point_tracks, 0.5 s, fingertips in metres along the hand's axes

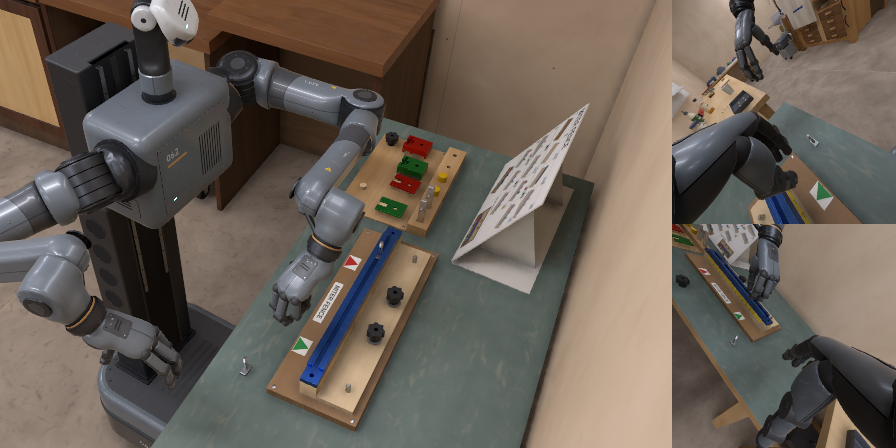R -328 233 1161, -6 71 70, 99 11 -2, 96, tips 17 -13 122, 29 106 123, 6 107 125, -18 107 121. L -82 161 1319, -5 71 71, 67 -50 55, 23, tips 17 -27 123, 25 -67 125, 6 -66 124, -13 -40 66. Camera 1179, 6 -71 -70
0: (129.0, 317.3, 1.077)
1: (105.4, 357.6, 1.162)
2: (173.6, 365.3, 1.160)
3 thumb: (0.017, -0.013, 0.122)
4 index: (0.029, 0.106, 0.123)
5 middle: (0.006, 0.107, 0.125)
6 ring: (-0.018, 0.107, 0.121)
10: (292.5, 265.7, 1.234)
11: (299.7, 301.0, 1.331)
12: (283.8, 313.8, 1.307)
13 thumb: (0.017, -0.027, 0.123)
14 index: (0.025, -0.067, 0.125)
15 middle: (0.006, -0.066, 0.124)
16 ring: (-0.013, -0.040, 0.066)

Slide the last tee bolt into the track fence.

0: (129.0, 317.2, 1.077)
1: (105.4, 357.5, 1.162)
2: (173.6, 365.1, 1.160)
4 index: (0.029, 0.106, 0.124)
10: (243.1, 301.1, 1.245)
11: (254.0, 333.9, 1.341)
12: (236.7, 346.5, 1.318)
15 middle: (0.006, -0.065, 0.124)
